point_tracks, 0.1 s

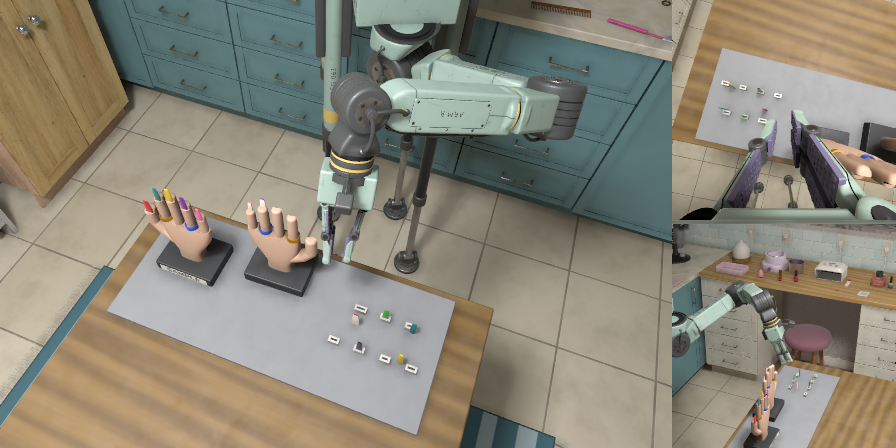R 4 41 862, -12 84 53, -99 -16 3, 18. Camera 919, 1 -57 -82
0: (347.3, 182.9, 0.799)
1: (349.0, 250.3, 0.862)
2: (325.7, 246.4, 0.863)

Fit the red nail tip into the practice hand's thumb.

0: (353.3, 207.0, 0.805)
1: (355.5, 264.7, 0.883)
2: (333.3, 266.9, 0.874)
